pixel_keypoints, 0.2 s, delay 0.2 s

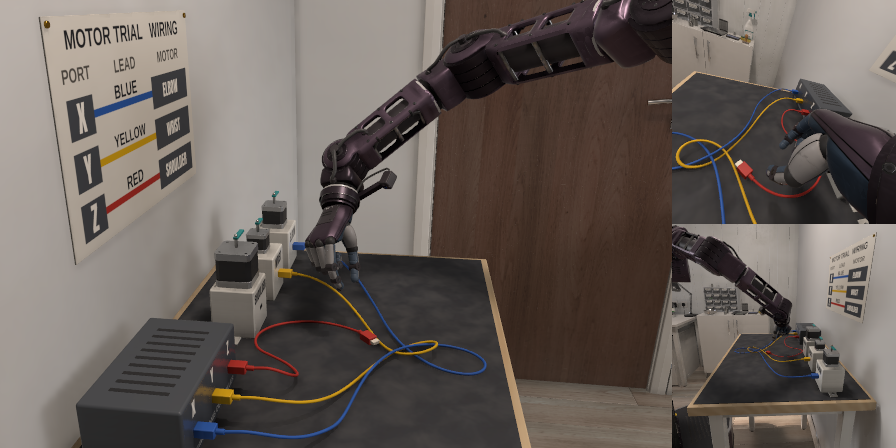R 16 85 962, 27 96 4, -58 20 -79, 15, tips 13 20 104, 13 59 105, 5 36 62, -9 33 55, -18 33 50. Base. Camera 497, 1 -94 -34

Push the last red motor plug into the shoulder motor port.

R485492535523592511504602514t500500500i500500500m500500500r500500500l500500499 B500500500
